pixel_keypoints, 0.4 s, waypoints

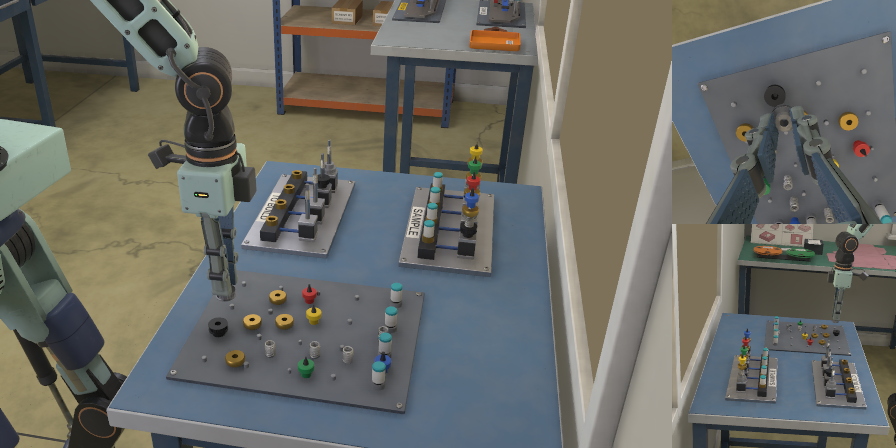R -154 72 1023, 1 86 51, 19 -50 85, 17. Base. Camera 673, 0 -86 -51

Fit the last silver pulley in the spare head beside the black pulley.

R432348603433464602438450594 B500500500
